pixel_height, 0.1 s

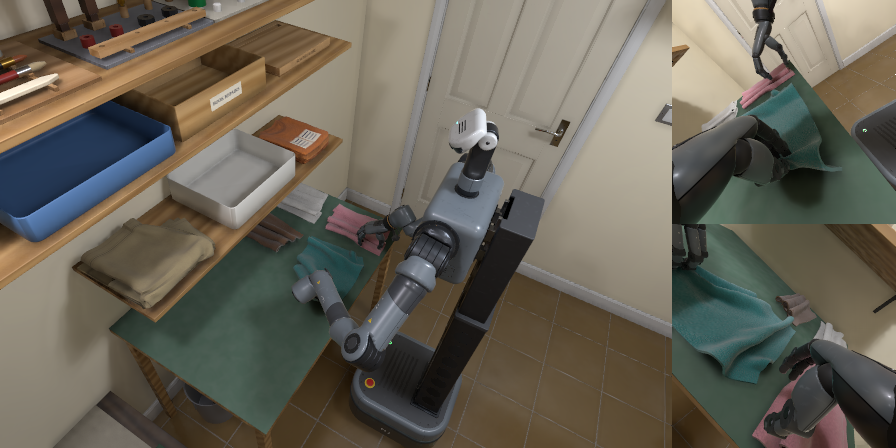R 229 1297 1182, 0 100 1, -95 0 33, 60, tips 16 8 123, 27 85 125, 6 85 124, -16 85 121. L 26 1321 914, 1 100 3, -34 3 -94, 0, tips 16 -51 121, 25 -66 125, 6 -69 123, -14 -60 120. Base. Camera 1365, 5 71 70, 100 -7 0

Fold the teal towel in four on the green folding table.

R369243068500500500501t500500500i500500500m500501500r500500500 L315304041500500500500t505477486i498521493m500506498r500500500 B500500500
